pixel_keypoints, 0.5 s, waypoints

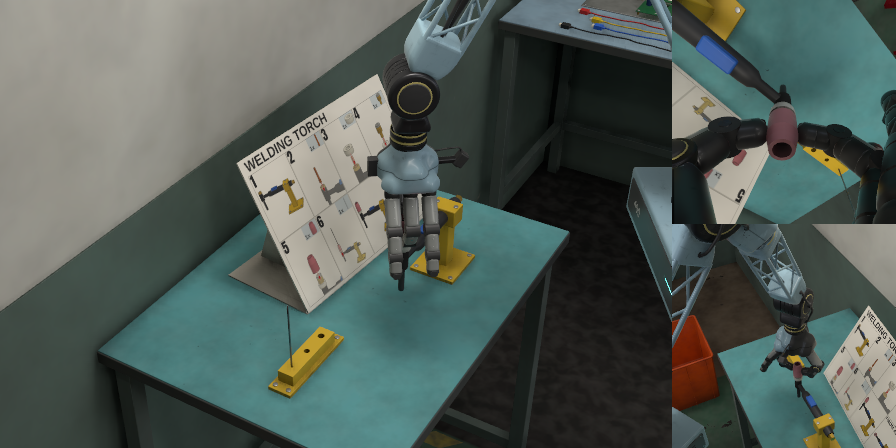R 115 14 1755, 0 82 57, 13 57 -81, 23, tips 0 -26 158, 30 99 175, 0 20 159, -30 98 176. Camera 1196, 0 -82 -57

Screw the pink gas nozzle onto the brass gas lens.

R568421500573506494559515506t500506497i500500500m500491496r500500500
